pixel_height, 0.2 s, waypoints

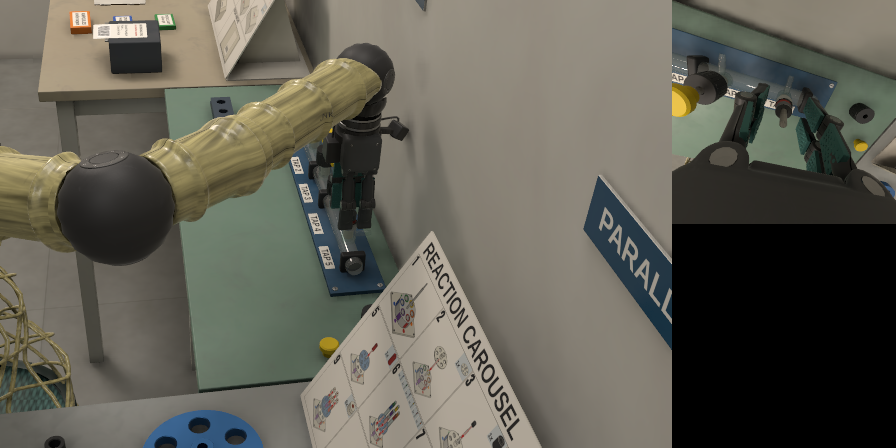R 74 778 1147, 0 100 0, 21 1 -98, 48. Camera 881, 4 58 82, 100 -7 0

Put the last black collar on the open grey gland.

R351199117500500500500
